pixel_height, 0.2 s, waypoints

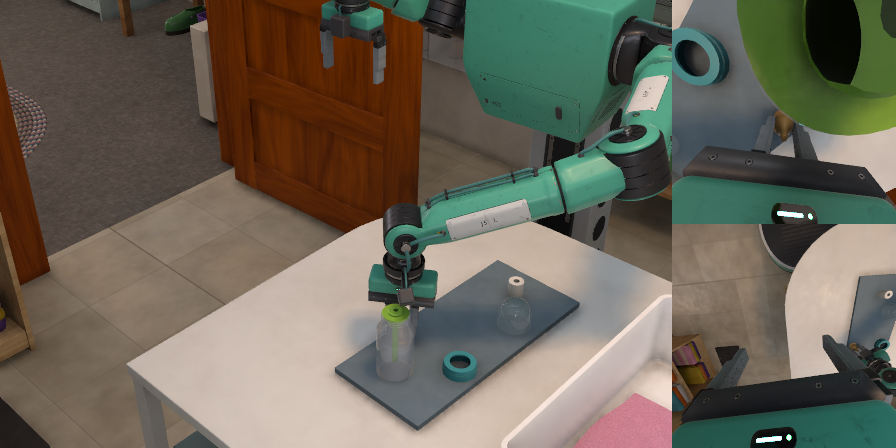R 17 706 1603, 0 100 0, 77 0 -64, 110. L 92 1033 1230, -1 100 1, -98 -1 20, 26. Base. Camera 1065, -1 55 83, 100 2 0

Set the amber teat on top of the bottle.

R352068358500500500500 L401322045500500500498 B500500500
